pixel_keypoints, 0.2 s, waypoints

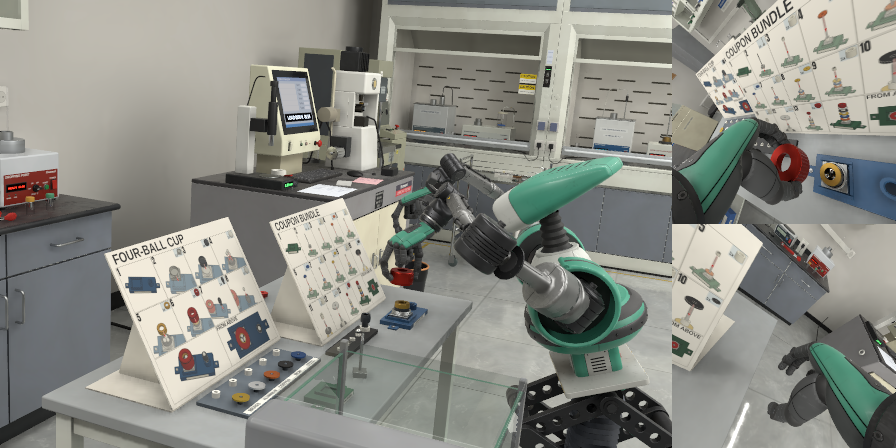R 211 18 2144, -8 98 20, -88 -16 45, 50, tips 15 14 125, 24 80 126, 6 80 126, -10 40 66, -21 39 60. L 156 123 1807, -8 98 19, 97 3 26, 50, tips 16 -10 125, 24 -75 125, 7 -75 125, -10 -42 56, -22 -42 51. Base. Camera 612, 7 -98 -20

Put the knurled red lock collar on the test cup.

R576446500584511499560505501t500500500i500499500m500500500r500500500l500500500 L569514519575585517554585521t503466493i498518496m499518494r500500500l500500500 B500500500
